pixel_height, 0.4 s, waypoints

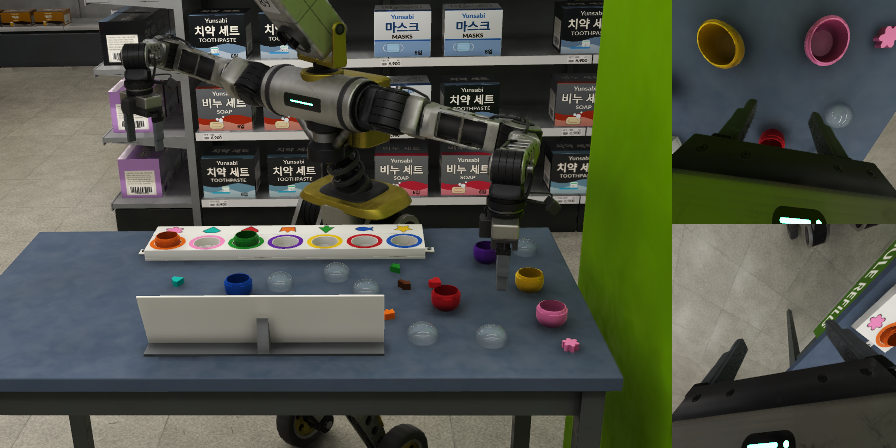R -484 606 2034, 0 100 0, 71 0 -70, 110. L 290 700 1441, 0 100 1, -17 1 -99, 73. Base. Camera 779, -1 38 92, 100 2 0

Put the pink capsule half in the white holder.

R144140173500500500500 L552288069499502499500 B500500500
